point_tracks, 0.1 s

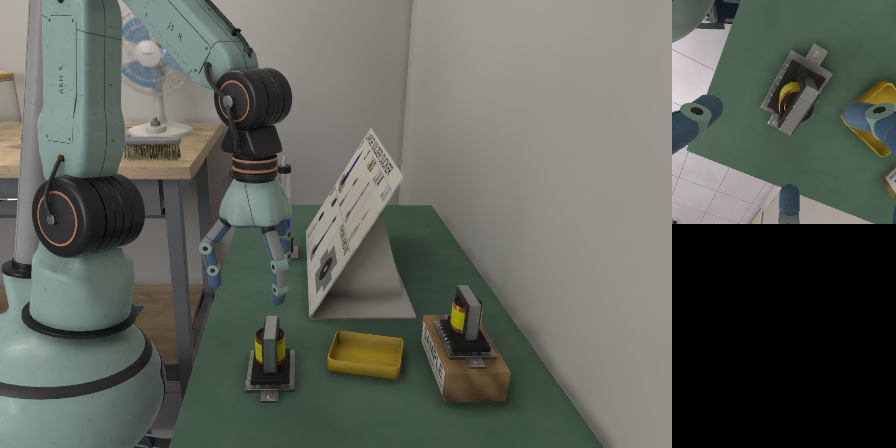R -111 78 775, -3 94 34, 100 2 4, 96, tips 0 -58 146, 45 32 146, -45 32 146. Base. Camera 501, 3 -94 -35
0: (254.6, 197.3, 0.734)
1: (214.8, 277.9, 0.772)
2: (297.2, 279.0, 0.777)
3: (0.000, -0.058, 0.146)
4: (0.045, 0.032, 0.146)
5: (-0.045, 0.032, 0.146)
base: (0.000, 0.000, 0.000)

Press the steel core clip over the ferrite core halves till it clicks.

0: (254.8, 188.6, 0.729)
1: (213.2, 270.0, 0.768)
2: (298.6, 271.4, 0.773)
4: (0.050, 0.030, 0.147)
5: (-0.050, 0.030, 0.146)
